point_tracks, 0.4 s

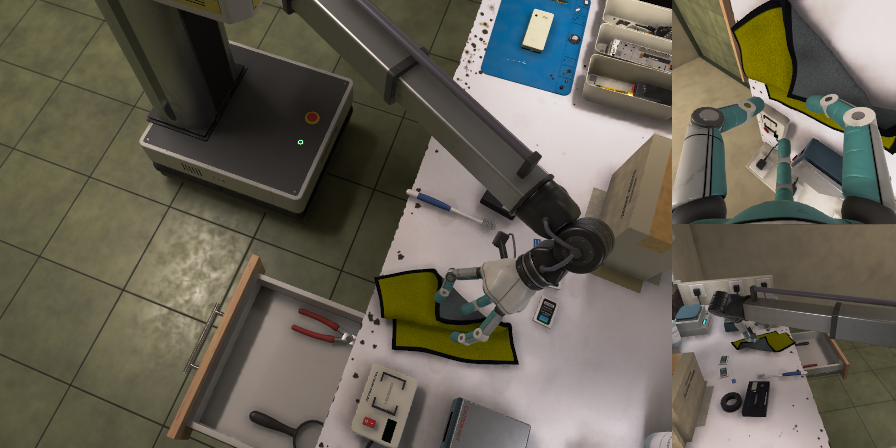R 205 150 919, -61 49 62, 67 74 7, 61, tips 0 -34 147, 32 18 147, -39 23 147. Camera 1242, 0 -38 -93
0: (511.4, 281.0, 0.844)
1: (439.1, 293.3, 0.916)
2: (469.9, 327.7, 0.922)
3: (0.000, -0.034, 0.147)
4: (0.032, 0.018, 0.147)
5: (-0.039, 0.023, 0.147)

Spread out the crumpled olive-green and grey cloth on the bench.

0: (450.0, 303.0, 0.841)
1: (396.7, 314.5, 0.934)
2: (411.6, 344.0, 0.919)
3: (0.000, -0.024, 0.147)
4: (0.021, 0.012, 0.147)
5: (-0.023, 0.013, 0.147)
